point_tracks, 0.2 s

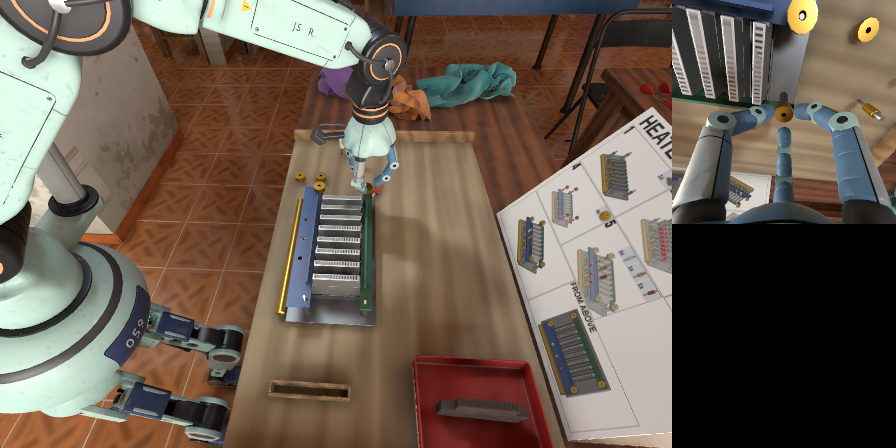R 62 -87 671, 4 64 77, 42 -71 57, 26, tips 0 -21 146, 18 11 146, -18 11 146. Base. Camera 566, -3 -63 -77
0: (368.2, 129.0, 0.578)
1: (361.5, 187.3, 0.658)
2: (369.9, 172.6, 0.684)
3: (0.000, -0.021, 0.146)
4: (0.018, 0.011, 0.146)
5: (-0.018, 0.011, 0.146)
base: (0.000, 0.000, 0.000)

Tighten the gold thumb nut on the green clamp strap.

0: (368.2, 129.1, 0.578)
1: (367.0, 187.9, 0.656)
2: (364.5, 172.1, 0.685)
3: (0.000, -0.020, 0.146)
5: (-0.018, 0.010, 0.147)
